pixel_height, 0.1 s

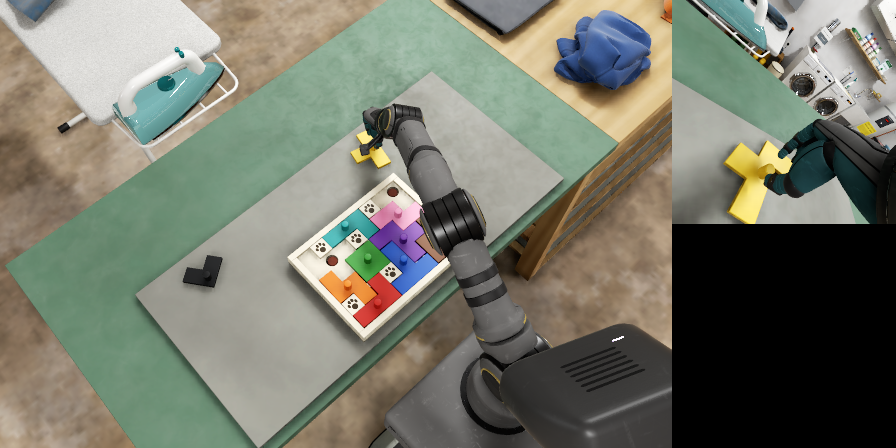R 45 1266 875, -1 100 0, -37 0 93, 15, tips 12 20 104, 13 58 106, 6 37 62. Base. Camera 1323, -3 89 46, 100 3 0

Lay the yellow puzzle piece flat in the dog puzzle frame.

R372138054500500500499t500500500i500500500m500500500 B500500500
